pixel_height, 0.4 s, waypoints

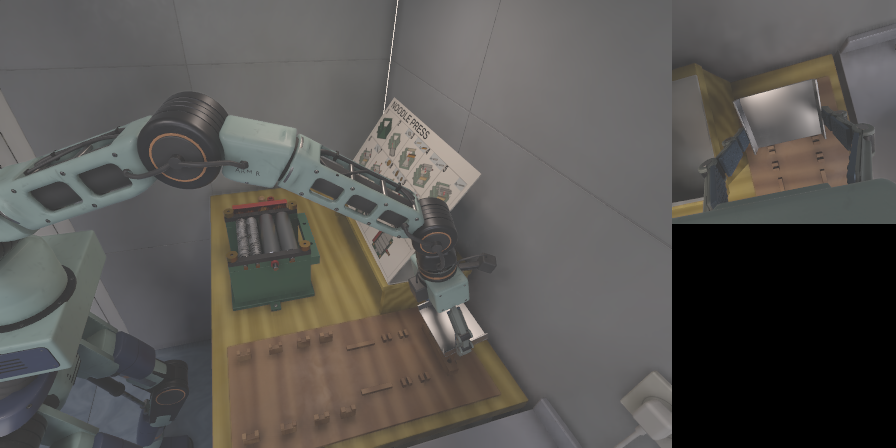R 246 592 445, 32 94 9, 28 0 -96, 115. Base. Camera 700, 3 62 79, 100 -4 0

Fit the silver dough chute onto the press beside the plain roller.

R449264252500500500488 B500500500
